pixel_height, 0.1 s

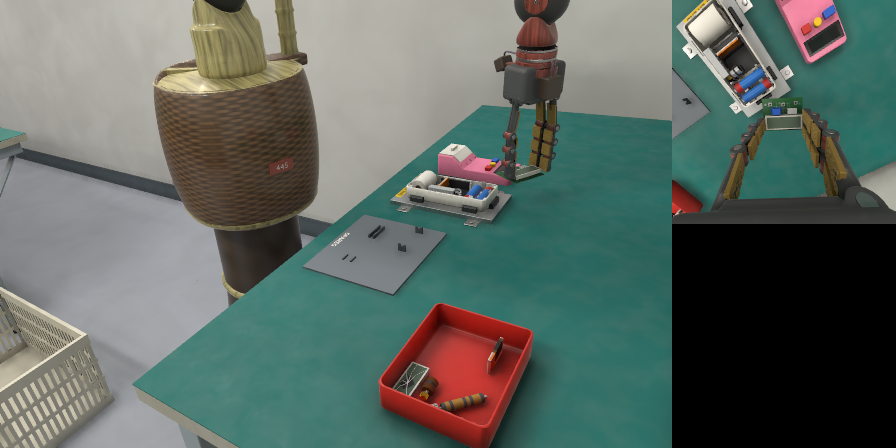R 313 384 878, 0 100 1, 90 0 43, 58. Base. Camera 482, -4 48 88, 100 9 0

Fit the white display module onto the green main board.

R504162096500466501490 B500500500
